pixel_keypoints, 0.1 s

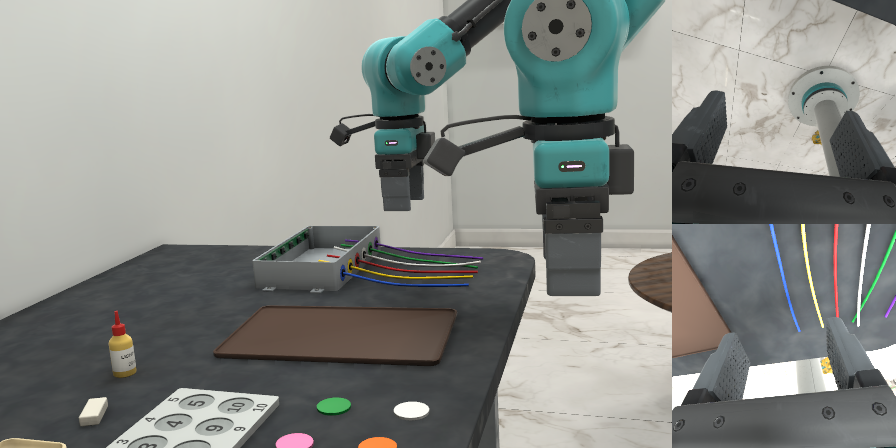R 100 -40 1132, 8 97 22, 34 -23 91, 70. L 192 31 634, 8 97 21, 23 -23 95, 94. Camera 350, -8 -97 -21

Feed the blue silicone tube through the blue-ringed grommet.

done
